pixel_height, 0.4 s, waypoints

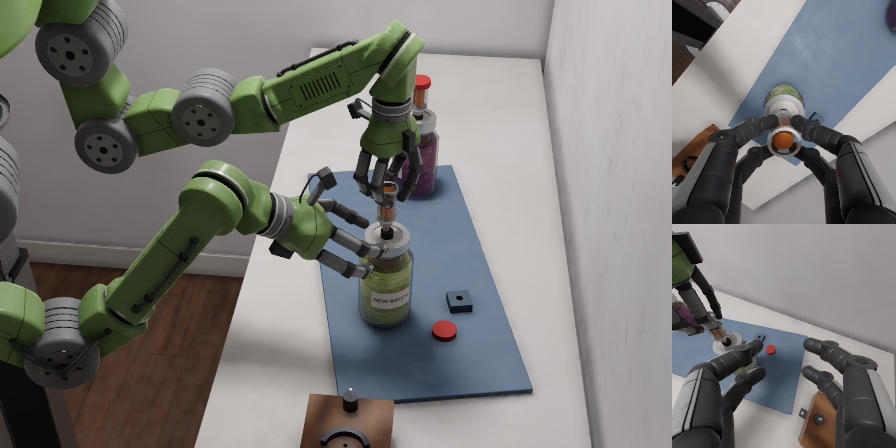R 38 824 1014, 76 57 33, 39 1 -92, 44, tips 18 -30 146, 18 30 146, -18 29 147, -18 -30 147. L 83 870 1206, 0 100 0, 76 0 65, 12, tips 18 14 146, 18 -14 146, -18 -14 146, -18 14 146. Base. Camera 1143, 0 61 79, 100 0 0

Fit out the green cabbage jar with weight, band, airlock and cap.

R362244320500500500501i500500500m500500500r500499500 L385194270500500500488t499489495i502513495m502515494r502486494 B500500500
